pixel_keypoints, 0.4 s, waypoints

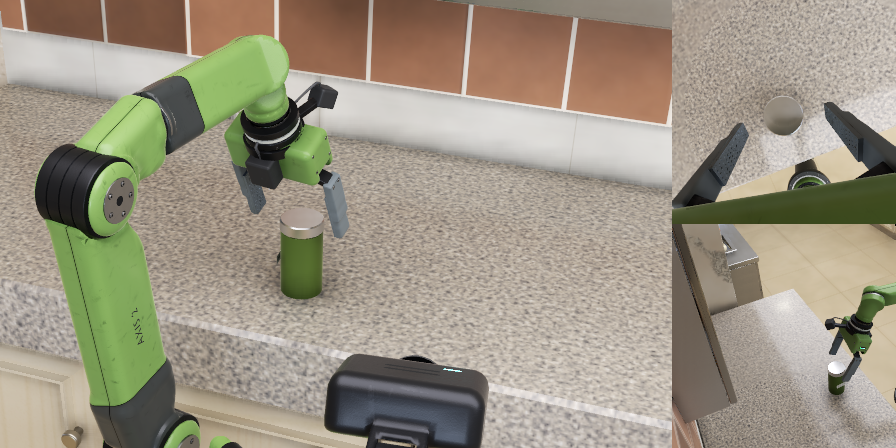R -45 -13 1333, 16 64 75, 88 25 -41, 104. Camera 758, 2 -87 -49

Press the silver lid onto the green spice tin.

R408353439385447443479487441
